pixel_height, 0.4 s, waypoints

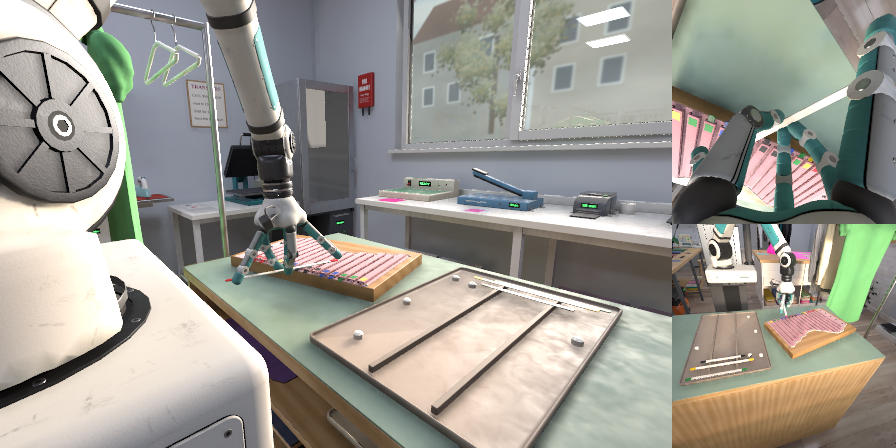R -112 230 665, 4 100 2, -52 0 85, 10, tips 0 -13 147, 109 -36 132, 7 11 147, -7 10 147, -109 -35 133. Base. Camera 299, 0 21 98, 100 2 0

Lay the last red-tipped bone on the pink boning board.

R224268058500451501490t500503498i499500501m499497498r502497498l500500500 B500500500
